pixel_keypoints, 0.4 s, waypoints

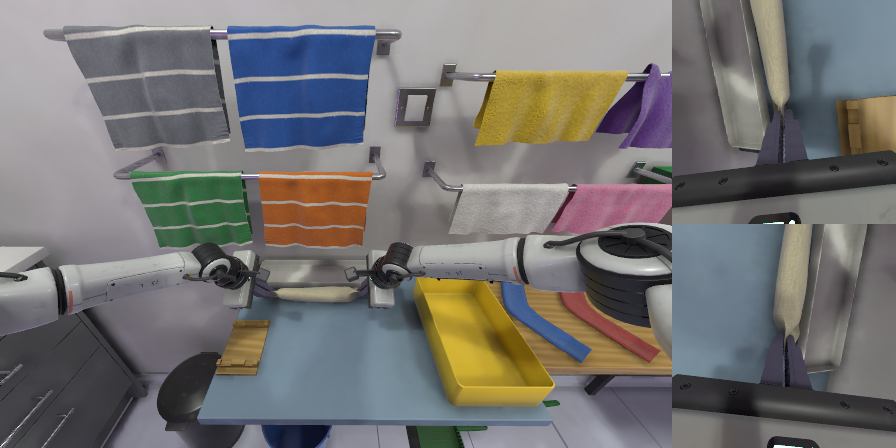R 74 197 715, -20 48 86, 1 -87 49, 4. L -191 197 715, 22 47 85, -1 88 -48, 4. Base. Head 0 32. Camera 575, 0 -85 -53

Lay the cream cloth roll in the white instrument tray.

R539583501525606502525589506 L411583501432606502434589506 B500500500
